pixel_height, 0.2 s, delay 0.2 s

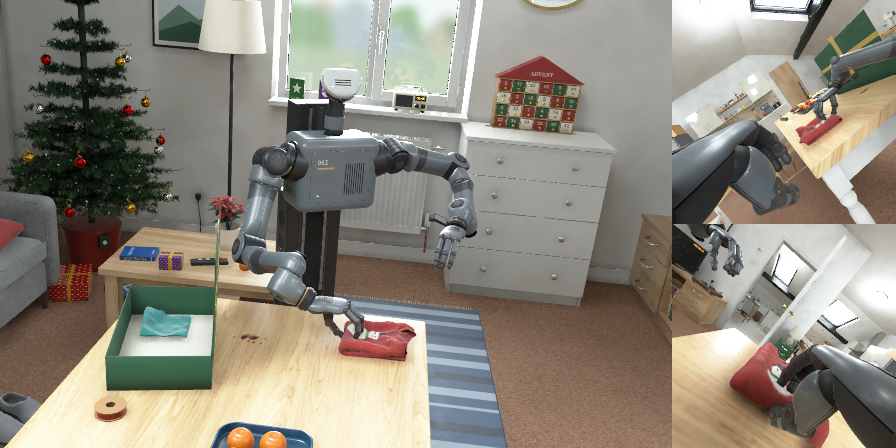R 99 888 1631, 46 89 -5, 88 -47 -12, 27, tips 17 28 122, 26 70 124, 6 73 124, -15 71 121. L 379 793 1931, -20 87 -45, 23 48 84, 27, tips 17 -25 124, 26 -69 124, 6 -69 124, -15 -69 121. Base. Camera 917, 2 34 94, 100 -7 0

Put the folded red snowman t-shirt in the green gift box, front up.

R348332026501500504477t500513498i499491499m500492499r500492500 L439262123500500500499t500501500i500500500m500500500r500501500 B500500500
